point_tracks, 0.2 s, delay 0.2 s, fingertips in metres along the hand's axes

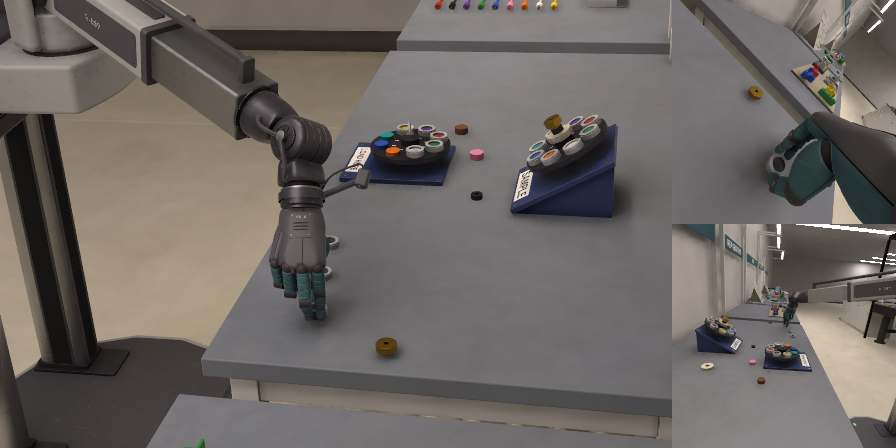R -29 113 1576, 6 89 45, -7 45 -89, 26, tips 15 25 122, 24 66 123, 6 67 122, -8 31 75, -17 31 66. Base. Camera 831, -7 -89 -45
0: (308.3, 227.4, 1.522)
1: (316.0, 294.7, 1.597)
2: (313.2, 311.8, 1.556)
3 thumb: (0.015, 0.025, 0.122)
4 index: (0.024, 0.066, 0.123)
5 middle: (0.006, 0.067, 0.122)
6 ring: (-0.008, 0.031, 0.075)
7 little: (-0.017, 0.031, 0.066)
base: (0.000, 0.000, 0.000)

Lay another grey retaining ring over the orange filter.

0: (315.6, 168.7, 1.533)
1: (322.0, 240.6, 1.601)
2: (320.1, 251.2, 1.573)
3 thumb: (0.016, 0.032, 0.120)
4 index: (0.023, 0.062, 0.122)
5 middle: (0.006, 0.065, 0.122)
6 ring: (-0.008, 0.029, 0.069)
7 little: (-0.016, 0.031, 0.062)
